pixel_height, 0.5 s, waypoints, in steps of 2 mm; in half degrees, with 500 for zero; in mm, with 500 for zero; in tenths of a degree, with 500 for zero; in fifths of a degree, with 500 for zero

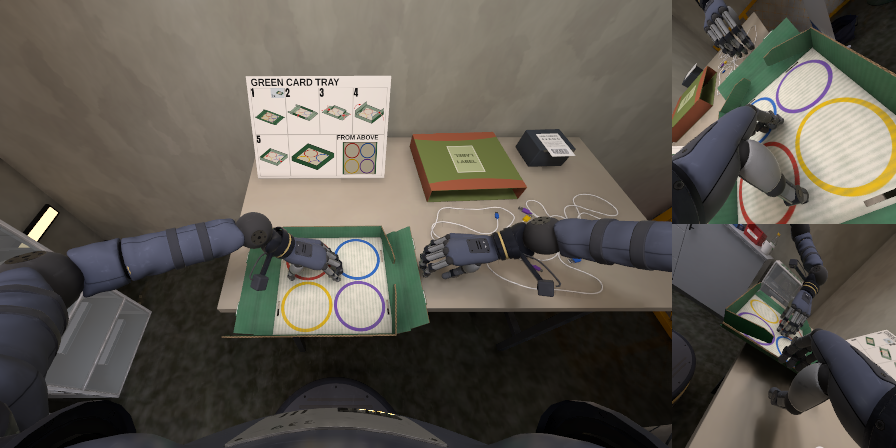R 237 592 285, -35 94 2, -94 -35 3, 39, tips 15 21 124, 21 75 125, 4 75 125, -12 76 122, -28 77 109. L -54 648 302, 3 100 2, -100 3 -1, 96, tips 15 10 122, 21 -105 124, 4 -106 125, -13 -107 122, -28 -103 103. Base. Head 0 54. Camera 1463, 0 81 58, 100 0 0

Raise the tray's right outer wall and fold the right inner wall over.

R423273433500495499502t500498500i500501500m500501500r500500500l500500500 L313278402498500504491t501498501i500500500m500503502l500499499 B500500499
